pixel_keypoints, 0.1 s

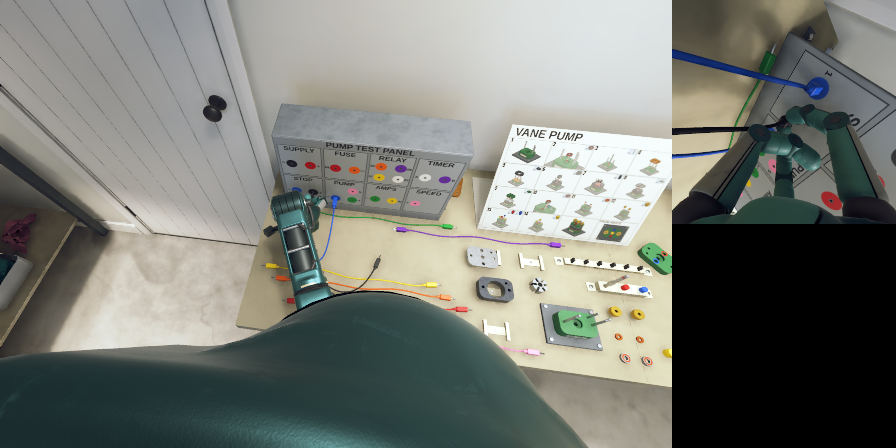R -72 -58 903, 13 -39 91, 9 -91 -40, 20, tips 0 29 105, 10 6 148, -12 7 150. Base. Head 18 61. Camera 1688, 0 -49 -87

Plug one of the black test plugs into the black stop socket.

R465489504474471500474458507t500500500i484491490m518490489 B500500500 E499500
